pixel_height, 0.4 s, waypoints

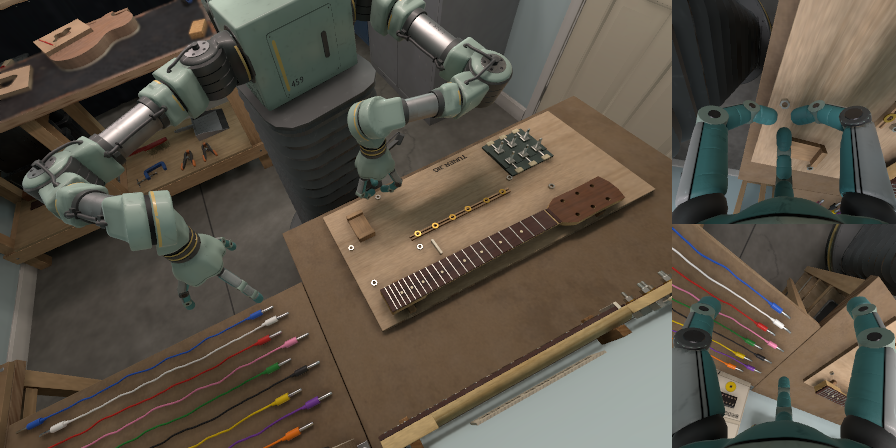R -322 572 241, 0 100 -1, 84 0 54, 142, tips 0 -82 147, 71 41 147, -71 41 147. L -2 686 522, 0 100 0, 96 0 -28, 18, tips 0 17 132, 15 -8 132, -15 -9 132. Base. Camera 739, -14 84 52, 99 16 0

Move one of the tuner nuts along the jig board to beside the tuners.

R225280167 L377194030500464500499t500500500i500500500m500500500 B500500500
